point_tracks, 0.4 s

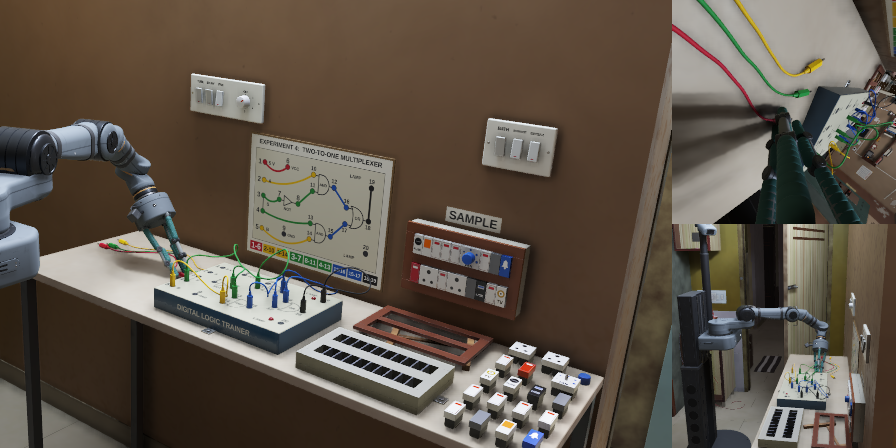R -395 115 1853, 45 88 -13, 85 -38 38, 24. Base. Camera 682, 7 -96 -28
0: (160.4, 226.6, 1.869)
1: (172.1, 271.6, 1.845)
2: (188.2, 264.7, 1.862)
base: (0.000, 0.000, 0.000)

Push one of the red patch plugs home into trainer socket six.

0: (160.0, 227.3, 1.869)
1: (176.2, 270.4, 1.850)
2: (183.4, 267.3, 1.857)
